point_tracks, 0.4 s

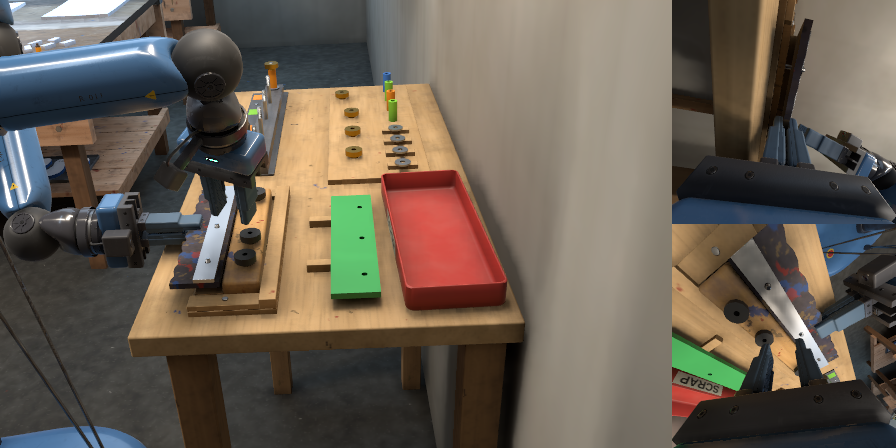R -134 -22 906, 1 65 76, -93 -26 24, 33. L -198 5 966, 100 -4 1, -3 -88 -48, 6. Base. Camera 492, -4 -88 -48
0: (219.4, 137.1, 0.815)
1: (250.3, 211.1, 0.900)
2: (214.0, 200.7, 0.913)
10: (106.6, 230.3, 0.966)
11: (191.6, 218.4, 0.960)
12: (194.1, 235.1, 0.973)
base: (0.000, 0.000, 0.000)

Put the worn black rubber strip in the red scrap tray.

0: (211.6, 147.3, 0.807)
1: (231.2, 220.0, 0.896)
2: (220.0, 188.5, 0.922)
10: (106.1, 230.3, 0.966)
11: (191.4, 220.1, 0.961)
12: (193.4, 233.0, 0.971)
